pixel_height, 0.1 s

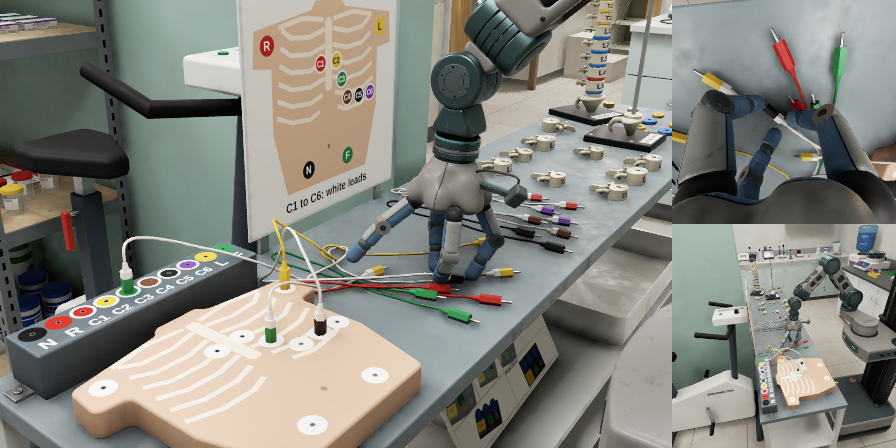R 142 434 885, -8 100 0, -100 -8 -3, 147, tips 0 -47 158, 18 0 158, 0 118 143, -18 0 157. Base. Camera 459, 0 39 92, 100 0 0

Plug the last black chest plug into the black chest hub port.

R436268022500500500501t500500500i500500500m500500500r500500500 B500500500
